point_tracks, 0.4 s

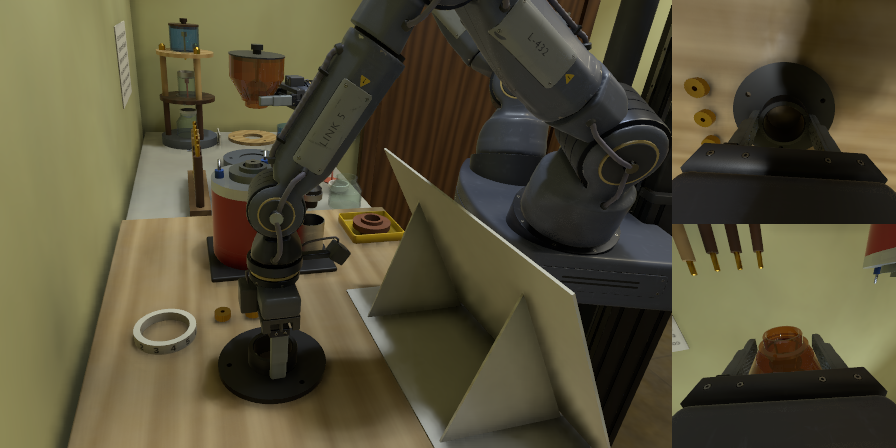R -179 -286 1070, -85 17 -50, 53 40 -75, 79. L -88 175 662, -7 90 42, 28 43 -86, 67. Base. Camera 470, 7 -90 -42
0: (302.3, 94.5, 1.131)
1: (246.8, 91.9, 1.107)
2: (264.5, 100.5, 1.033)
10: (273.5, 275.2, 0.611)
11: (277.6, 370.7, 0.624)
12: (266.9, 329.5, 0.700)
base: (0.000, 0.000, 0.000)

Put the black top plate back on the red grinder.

0: (302.4, 94.3, 1.130)
1: (247.0, 91.7, 1.106)
2: (264.4, 100.2, 1.033)
10: (270.6, 211.7, 0.610)
11: (274.0, 306.5, 0.628)
12: (264.8, 275.9, 0.694)
